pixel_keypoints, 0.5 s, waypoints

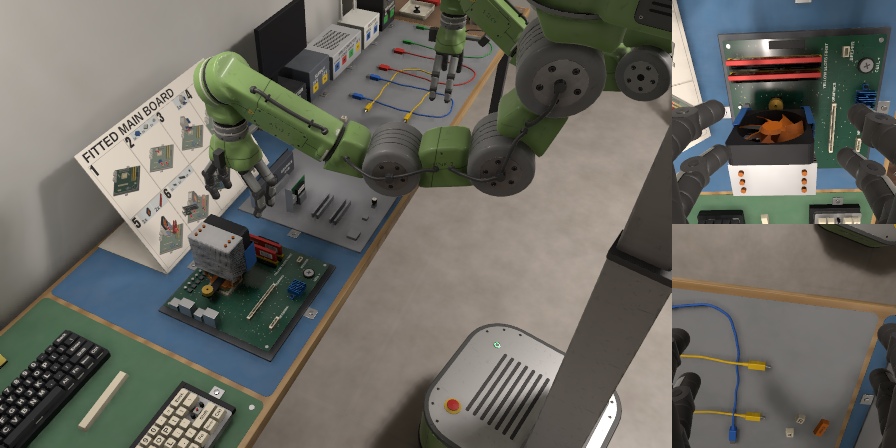R 276 -358 1486, 2 72 69, -32 66 -68, 126, tips 18 -74 147, 18 74 147, -18 74 147, -18 -74 147. L -180 -52 1133, 1 72 70, 86 35 -37, 85, tips 18 52 146, 18 -49 147, -18 -50 147, -18 50 147. Base. Camera 930, -2 -72 -69

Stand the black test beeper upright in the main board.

R614219500614265500602308500 L430372532453460530418433529t500491500i500510499m500511499r500489499
